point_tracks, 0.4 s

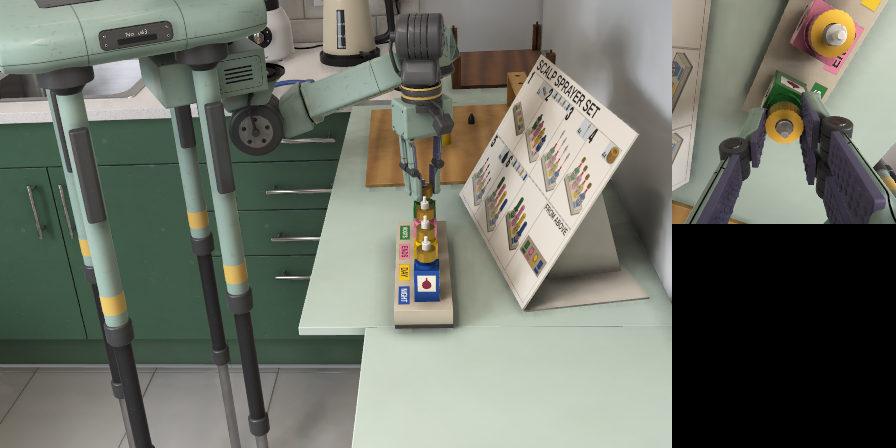R 145 -65 1387, 7 90 44, -93 22 -30, 25. Base. Camera 1585, -7 -89 -44
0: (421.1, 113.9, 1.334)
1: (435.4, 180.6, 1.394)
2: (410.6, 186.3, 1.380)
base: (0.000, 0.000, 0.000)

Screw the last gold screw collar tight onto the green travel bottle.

0: (421.6, 115.3, 1.335)
1: (438.5, 181.1, 1.397)
2: (407.6, 188.1, 1.379)
